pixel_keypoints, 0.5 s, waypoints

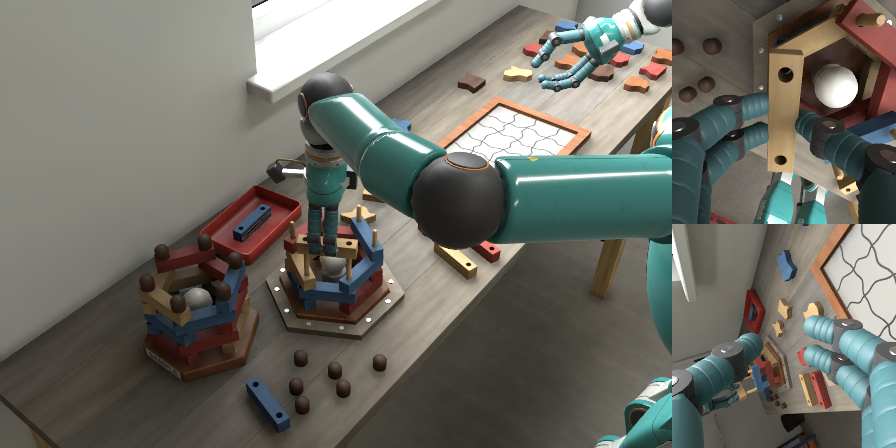R 388 -286 1458, -85 44 28, 51 62 59, 28, tips 0 -23 146, 12 22 147, -12 22 147. L -13 23 1149, -1 77 64, 15 -63 76, 14, tips 0 15 144, 12 -16 146, -12 -16 146. Base. Camera 924, 0 -76 -65

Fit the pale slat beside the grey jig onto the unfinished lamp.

R765222500t500500500i500500500m500500500 L490452520491539514489553524t500479490i500517493m500517493 B500500500
